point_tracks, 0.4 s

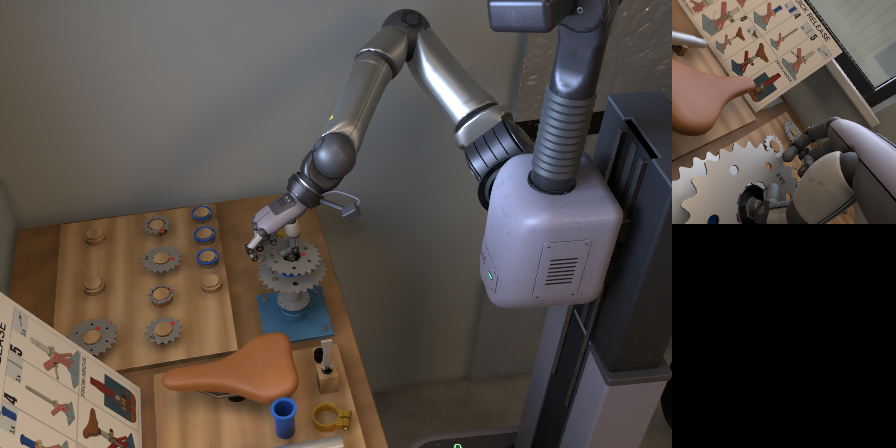R -106 58 1294, -13 82 56, -89 15 -42, 16, tips 13 19 91, 14 58 93, 5 38 53, -8 36 47. Base. Camera 1044, -1 -76 -65
0: (276.7, 197.0, 1.227)
1: (280.8, 256.3, 1.302)
2: (260.3, 260.0, 1.286)
3: (0.013, 0.019, 0.091)
4: (0.014, 0.058, 0.093)
5: (0.005, 0.038, 0.053)
6: (-0.008, 0.036, 0.047)
base: (0.000, 0.000, 0.000)

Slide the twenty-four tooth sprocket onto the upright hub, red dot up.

0: (276.8, 197.4, 1.227)
1: (282.5, 256.4, 1.303)
2: (258.6, 260.8, 1.285)
3: (0.012, 0.014, 0.091)
4: (0.013, 0.063, 0.093)
6: (-0.008, 0.035, 0.048)
